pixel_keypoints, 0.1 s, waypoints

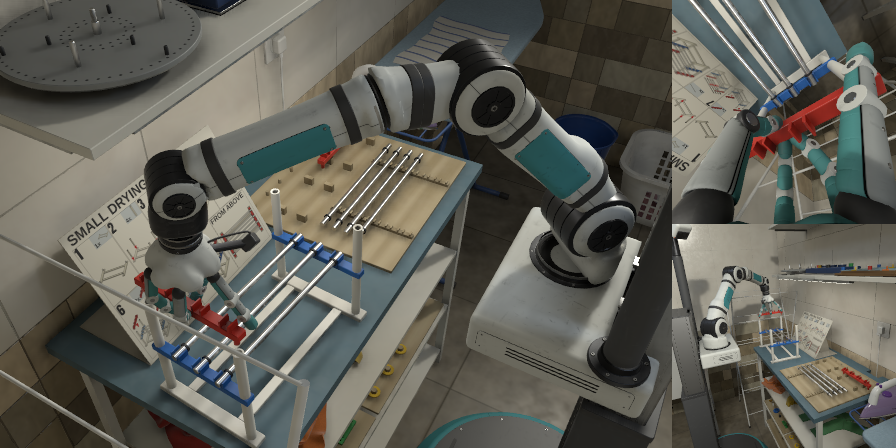R -228 123 1017, -10 68 72, -57 56 -60, 15, tips 0 -16 146, 100 -32 140, 8 13 145, -8 13 145, -89 -29 145. Base. Camera 1921, 0 -75 -67

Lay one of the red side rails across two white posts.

R346546495355617490345630498t500527481i501500500m500477488r500479489l500500500 B500500500
